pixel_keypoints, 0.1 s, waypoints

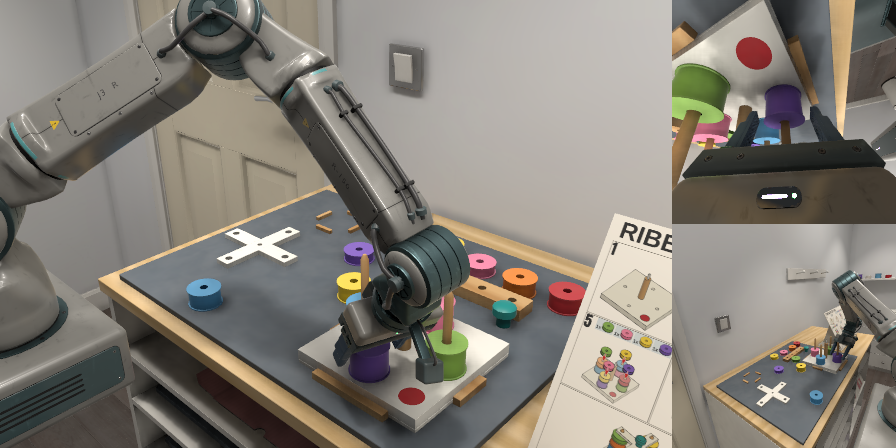R 44 161 883, -23 52 82, -90 21 -38, 74. Base. Camera 597, -3 -90 -43

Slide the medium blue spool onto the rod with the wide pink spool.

R560591483 B500500500
